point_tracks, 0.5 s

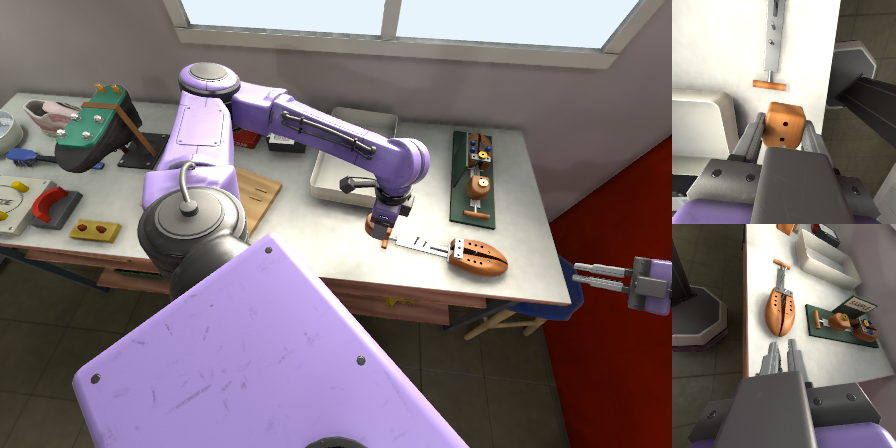R 515 102 589, -70 -11 70, 10 -99 -6, 14. L 106 -1 650, -1 49 87, -32 83 -46, 52. Base. Head 48 61. Camera 700, 0 -48 -88
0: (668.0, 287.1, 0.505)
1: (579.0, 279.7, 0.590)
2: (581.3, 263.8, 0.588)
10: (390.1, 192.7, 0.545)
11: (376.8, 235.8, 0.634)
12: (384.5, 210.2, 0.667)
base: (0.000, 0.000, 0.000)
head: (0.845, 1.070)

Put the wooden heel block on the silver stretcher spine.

0: (668.0, 287.3, 0.504)
1: (579.0, 279.8, 0.590)
2: (581.4, 263.9, 0.588)
10: (446.1, 216.2, 0.552)
11: (426.5, 253.7, 0.643)
12: (430.0, 230.6, 0.672)
base: (0.000, 0.000, -0.001)
head: (0.843, 1.069)
